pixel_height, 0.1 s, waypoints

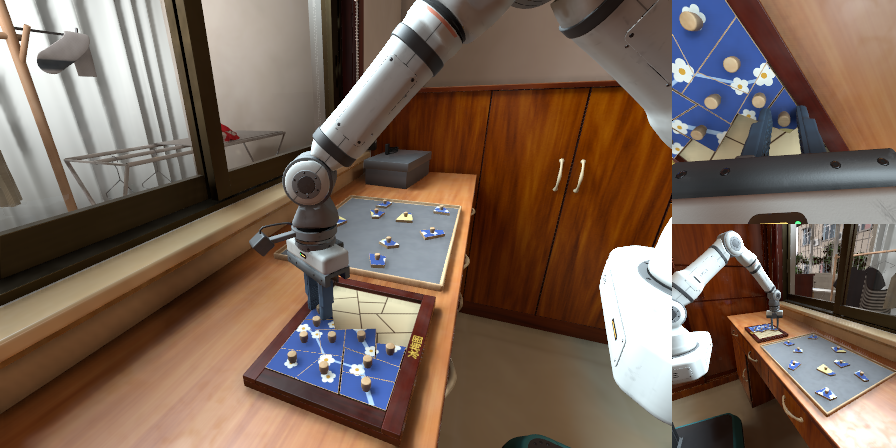R -38 333 454, 1 100 0, -61 1 79, 26. Camera 369, -1 37 93, 100 3 0

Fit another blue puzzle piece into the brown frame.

R319302042500501500500
